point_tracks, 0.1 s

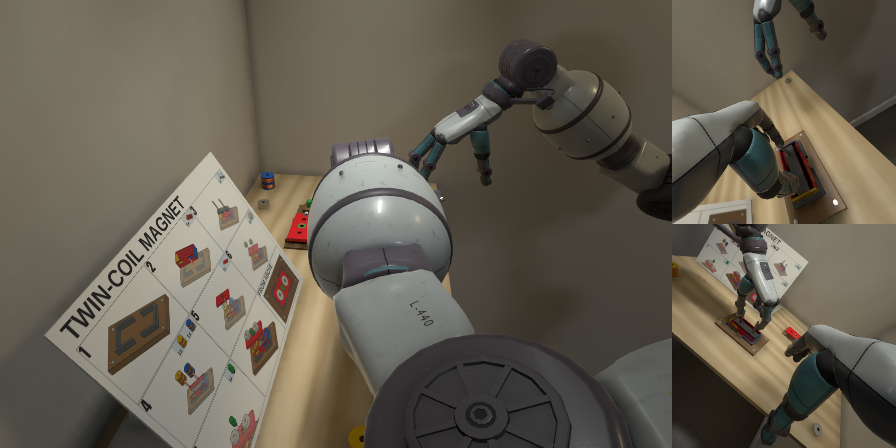R 238 -92 923, 0 84 54, -100 4 -6, 119, tips 21 -14 152, 30 130 154, 6 130 155. L 73 51 829, -1 84 54, -13 54 -83, 37, tips 22 -19 153, 21 -97 155, 9 -56 79. Base. Camera 570, 0 -84 -54
0: (459.5, 122.0, 0.858)
1: (483.8, 177.3, 0.927)
2: (417.4, 179.3, 0.919)
3: (0.021, -0.014, 0.152)
4: (0.030, 0.130, 0.154)
5: (0.006, 0.130, 0.155)
10: (378.4, 194.0, 0.764)
11: (373.6, 260.3, 0.805)
12: (375.4, 242.0, 0.853)
13: (0.022, -0.019, 0.153)
14: (0.021, -0.097, 0.155)
15: (0.009, -0.056, 0.079)
base: (0.000, 0.000, 0.000)

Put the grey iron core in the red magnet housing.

0: (459.5, 122.0, 0.858)
1: (483.8, 177.3, 0.927)
2: (417.3, 179.3, 0.918)
10: (378.7, 195.3, 0.764)
11: (374.1, 259.0, 0.811)
12: (375.4, 245.4, 0.847)
13: (0.023, -0.038, 0.150)
14: (0.024, -0.078, 0.152)
